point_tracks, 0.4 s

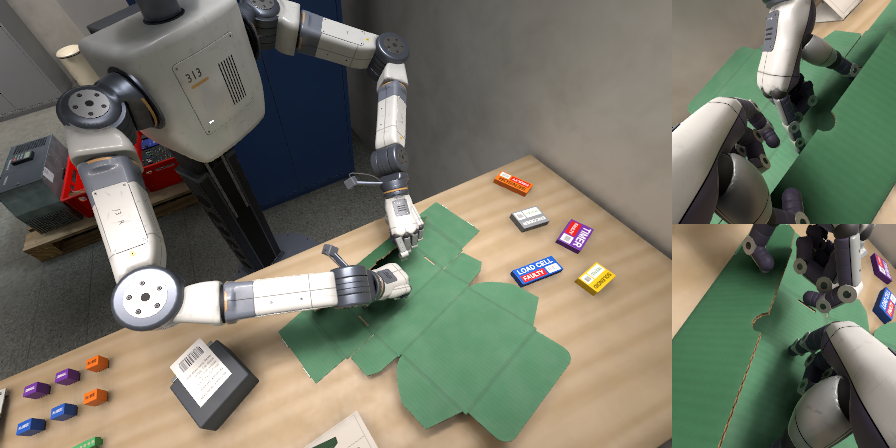R 121 162 760, 9 57 82, 82 -51 26, 74, tips 15 -15 121, 15 104 124, 6 43 75, -10 40 67, -21 39 60. L 156 67 780, 14 78 60, -14 -59 80, 27, tips 17 -18 107, 16 -76 107, 6 -44 74, -10 -40 66, -22 -39 60. Base. Camera 726, -11 -60 -79
0: (386.8, 267.3, 0.662)
1: (369.5, 300.7, 0.748)
2: (399.6, 278.9, 0.772)
3: (0.015, -0.015, 0.121)
4: (0.015, 0.104, 0.124)
5: (0.006, 0.043, 0.075)
6: (-0.010, 0.040, 0.067)
7: (-0.021, 0.039, 0.060)
10: (396.1, 211.0, 0.708)
11: (394.6, 243.8, 0.798)
12: (400.2, 256.1, 0.761)
13: (0.017, -0.018, 0.107)
14: (0.016, -0.076, 0.107)
15: (0.006, -0.044, 0.074)
16: (-0.010, -0.040, 0.066)
17: (-0.022, -0.039, 0.060)
base: (0.000, 0.000, 0.000)

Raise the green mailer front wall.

0: (385.8, 271.7, 0.674)
1: (370.8, 302.2, 0.761)
2: (395.5, 284.3, 0.782)
3: (0.013, -0.007, 0.123)
4: (0.016, 0.092, 0.127)
5: (0.006, 0.044, 0.075)
10: (398.8, 214.6, 0.707)
11: (396.9, 246.1, 0.800)
12: (402.6, 258.6, 0.764)
13: (0.015, -0.019, 0.106)
14: (0.016, -0.076, 0.108)
15: (0.006, -0.044, 0.075)
16: (-0.011, -0.040, 0.066)
17: (-0.021, -0.039, 0.060)
